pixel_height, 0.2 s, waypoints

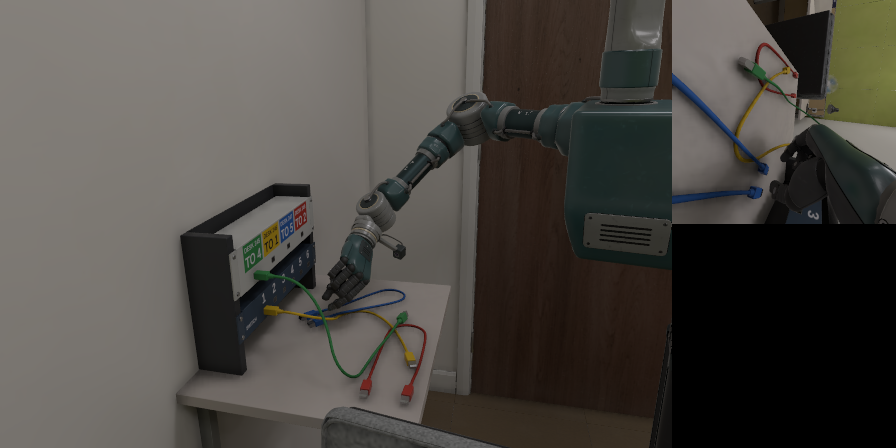R -31 454 947, -72 66 -19, 25 0 -97, 18, tips 15 24 124, 15 70 125, 6 44 74, -10 40 66, -22 39 60. Base. Camera 503, -1 30 95, 100 4 0

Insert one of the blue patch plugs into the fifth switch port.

R330299048500500500499t500500500i500500500m500500500r500500499l500500500 B500500500
